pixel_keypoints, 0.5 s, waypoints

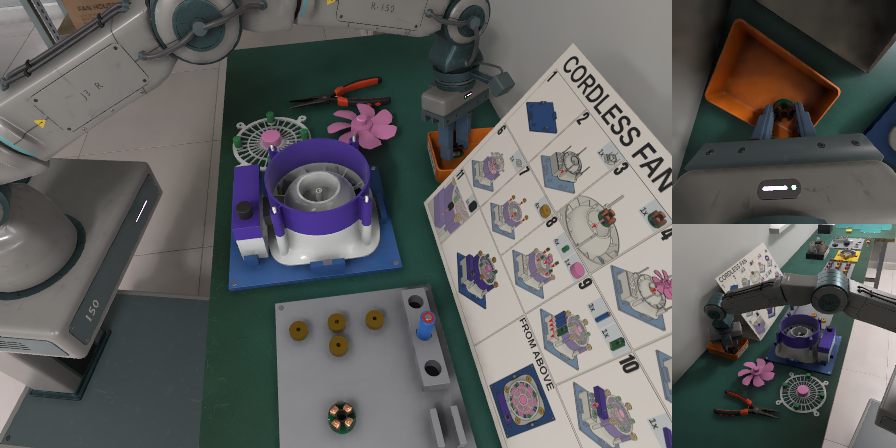R 207 -134 763, 17 72 67, -76 53 -37, 30. Camera 542, -5 -62 -78

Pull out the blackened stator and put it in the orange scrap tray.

R618294507620384499612392513
